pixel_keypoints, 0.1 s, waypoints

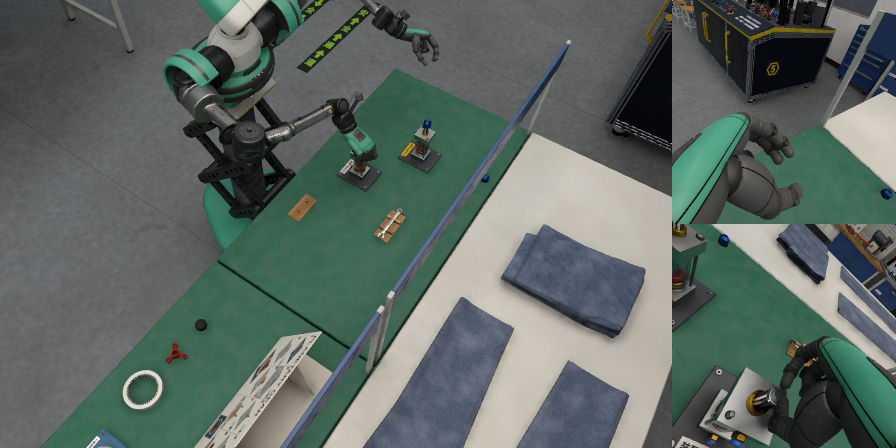R 92 -225 1873, -2 55 84, 81 50 -31, 3, tips 18 33 106, 20 57 108, 7 45 63, -10 43 56, -22 42 51. L 332 -584 1943, 41 88 23, -82 47 -33, 30, tips 15 -24 124, 24 -69 125, 6 -70 125, -10 -40 66, -21 -40 59. Base. Camera 1574, 2 -55 -84

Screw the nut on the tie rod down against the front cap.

R528364499521398499530402499t500498500i501501499m500499501r500500500l500500500 L579205500585259499598249501t499500500i500500500m500500500r500500500l500500500 B500500500
